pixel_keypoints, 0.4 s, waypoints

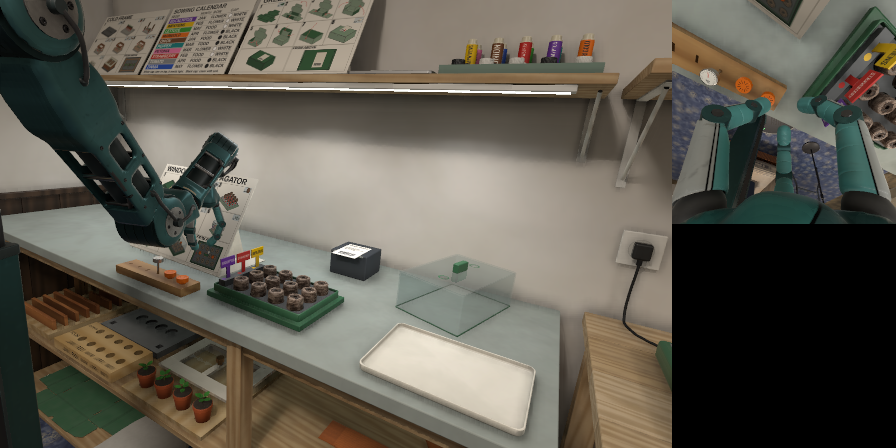R -342 43 953, -9 97 25, 86 20 -47, 37, tips 0 -27 152, 23 13 153, -23 13 152. Base. Camera 421, 7 -97 -24

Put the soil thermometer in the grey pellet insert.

R326454532319518531335526529t500500500i500499500m499500500 B500500500
